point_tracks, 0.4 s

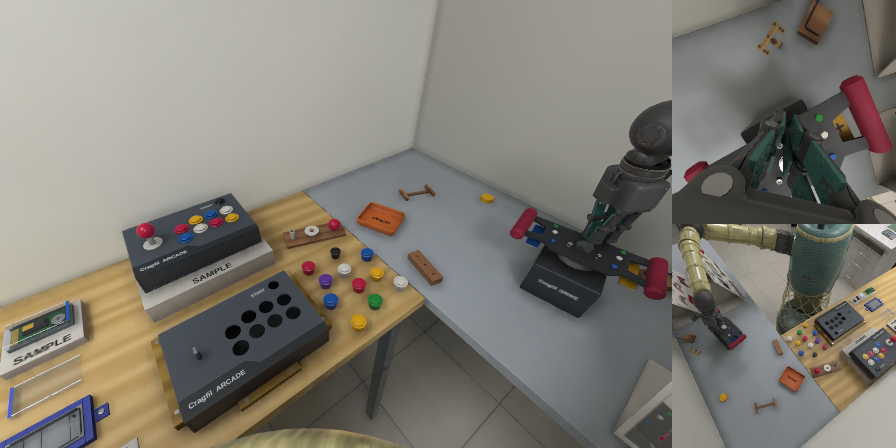R 559 20 627, 12 75 65, 3 65 -76, 10. Base. Camera 575, 0 -76 -65
0: (630.0, 185.1, 0.549)
1: (595.4, 227.8, 0.638)
2: (605.2, 237.3, 0.616)
base: (0.000, 0.000, 0.000)

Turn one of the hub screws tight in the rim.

0: (628.8, 184.7, 0.551)
1: (587.4, 225.4, 0.645)
2: (604.1, 233.8, 0.624)
